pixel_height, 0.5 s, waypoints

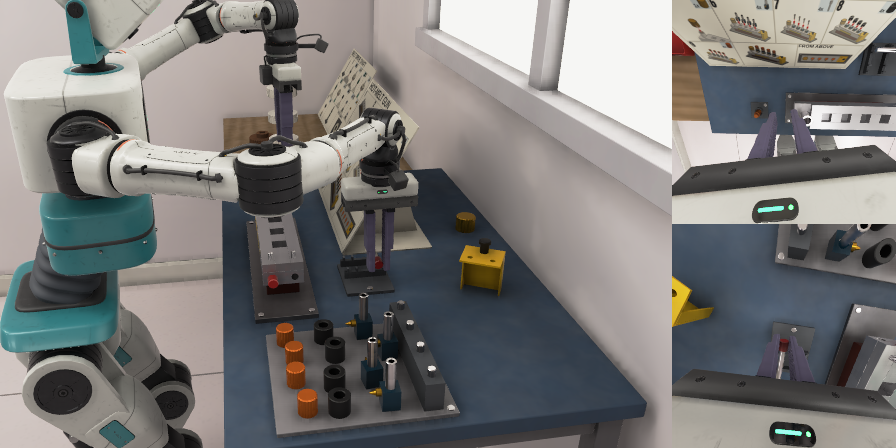R 74 583 1070, 1 100 0, -99 1 -17, 17. L -114 438 1369, 0 100 0, 32 0 -95, 26. Base. Camera 627, 0 43 90, 100 1 0

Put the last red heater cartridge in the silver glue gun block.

R331257110500500500483 L284137189 B500500500
